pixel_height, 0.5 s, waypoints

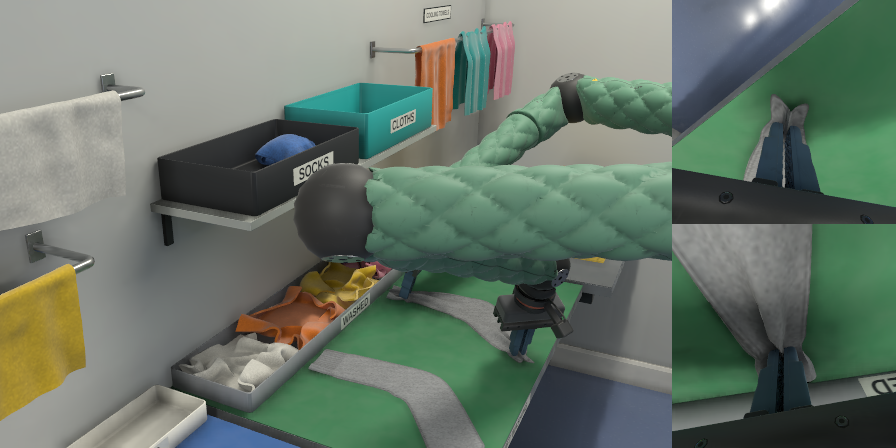R 146 668 1386, -23 96 12, -44 1 -90, 3. L 333 668 1140, -5 95 31, -99 0 -16, 5. Base. Camera 684, 0 34 94, 100 1 0

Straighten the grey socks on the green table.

R405281039501500500501 L518335041493500498499
